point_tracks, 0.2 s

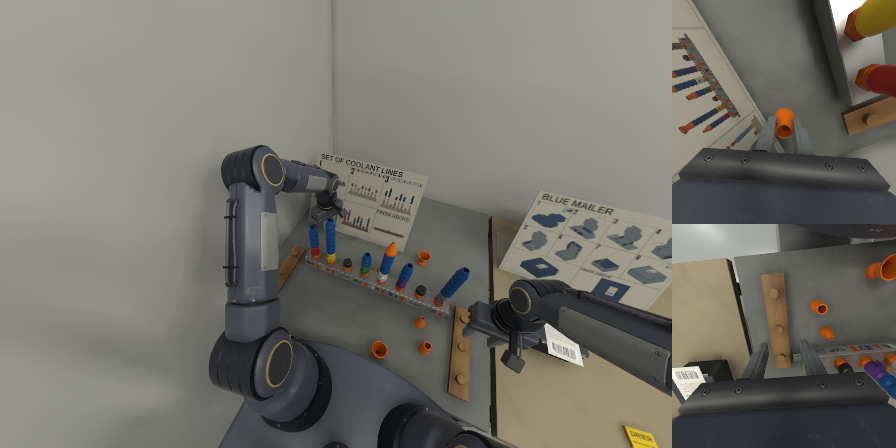R 346 274 543, 0 66 75, -92 -30 27, 45. L -33 11 886, 0 66 75, -80 45 -39, 22. Base. Camera 742, 0 -66 -75
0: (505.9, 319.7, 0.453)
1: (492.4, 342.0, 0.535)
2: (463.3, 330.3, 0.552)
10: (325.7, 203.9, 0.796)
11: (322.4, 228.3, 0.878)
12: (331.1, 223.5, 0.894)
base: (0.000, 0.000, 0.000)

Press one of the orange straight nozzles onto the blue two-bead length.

0: (505.9, 319.8, 0.453)
1: (492.4, 342.1, 0.535)
2: (463.4, 330.4, 0.552)
10: (326.5, 194.2, 0.753)
11: (325.3, 219.4, 0.840)
12: (329.6, 217.1, 0.847)
